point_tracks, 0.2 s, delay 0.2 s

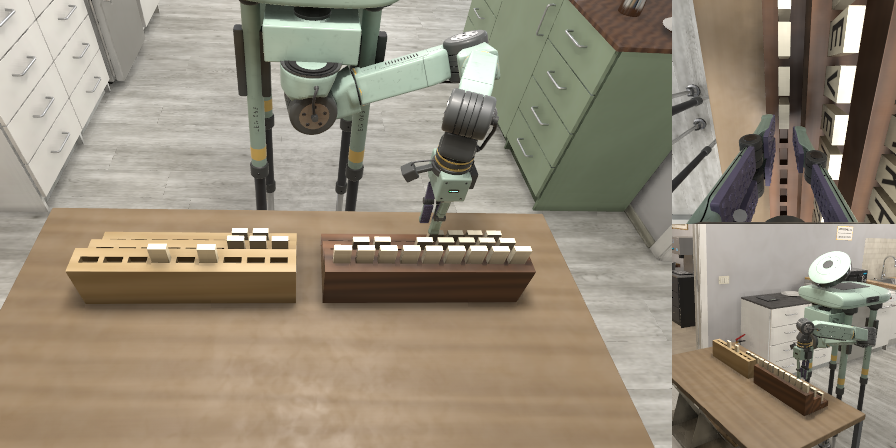R 190 -6 892, -6 67 74, 5 74 -67, 18. Base. Camera 742, 7 -67 -74
0: (447.5, 173.9, 0.803)
1: (430.6, 212.9, 0.905)
2: (434.3, 227.4, 0.879)
base: (0.000, 0.000, 0.000)

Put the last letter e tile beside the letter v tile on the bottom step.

0: (397.7, 162.3, 0.777)
1: (385.9, 203.7, 0.879)
2: (388.4, 218.3, 0.853)
